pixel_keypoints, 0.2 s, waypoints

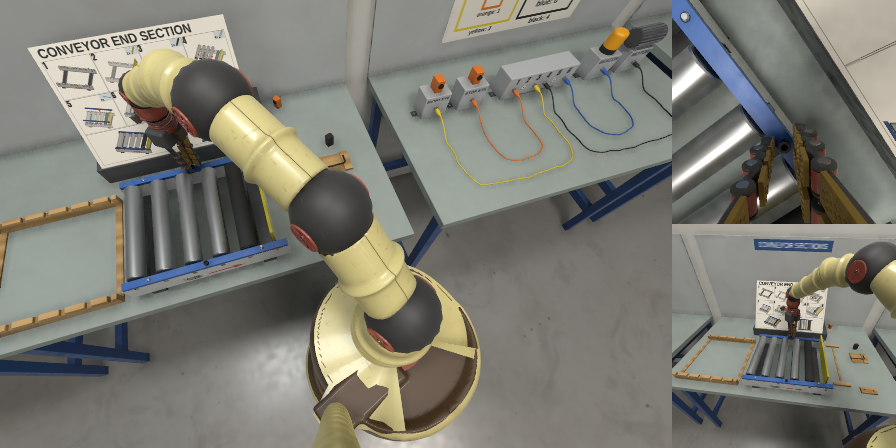R -450 -186 974, 0 44 90, 28 -86 42, 19. Base. Camera 905, 1 -44 -90

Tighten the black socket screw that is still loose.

R336367498354417496354398500 B500500500
